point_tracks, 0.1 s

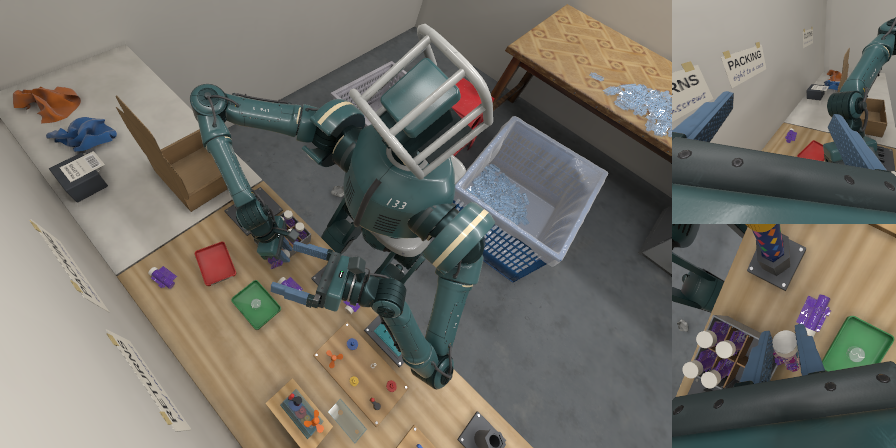R -145 86 1022, 29 52 81, -11 85 -51, 26. L -95 86 706, -95 -28 11, 26 -60 76, 110. Base. Camera 1098, 11 -48 -87
0: (267.2, 232.2, 0.925)
1: (287.0, 245.5, 1.034)
2: (284.1, 259.6, 1.010)
10: (344.7, 283.4, 0.692)
11: (299.0, 244.9, 0.755)
12: (275.3, 289.3, 0.656)
base: (0.000, 0.000, 0.000)

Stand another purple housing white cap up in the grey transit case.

0: (263.1, 229.9, 0.923)
1: (284.5, 244.4, 1.027)
2: (284.4, 250.6, 1.017)
10: (344.7, 283.3, 0.692)
11: (298.9, 244.8, 0.755)
12: (275.3, 289.3, 0.657)
